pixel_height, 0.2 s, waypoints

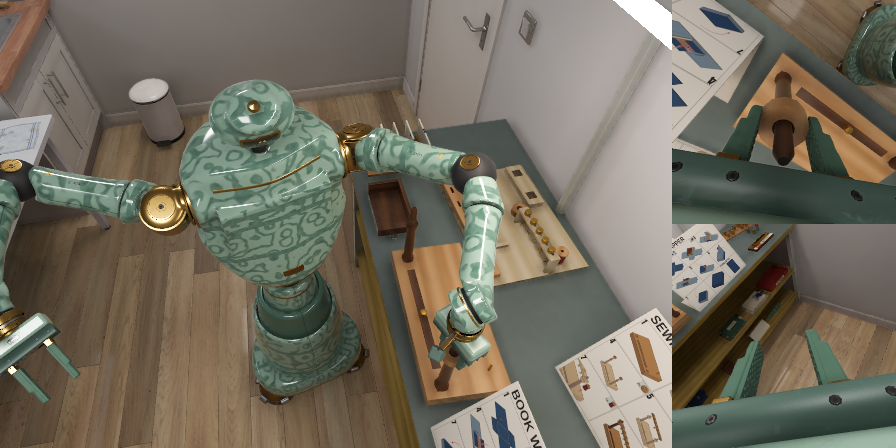R -531 780 268, 63 53 -56, -66 0 -75, 46. L 210 934 373, -1 100 -2, -50 2 87, 46. Base. Camera 1173, -3 79 62, 100 4 0

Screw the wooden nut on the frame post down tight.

R058383393 L452353236498550499490 B500500500
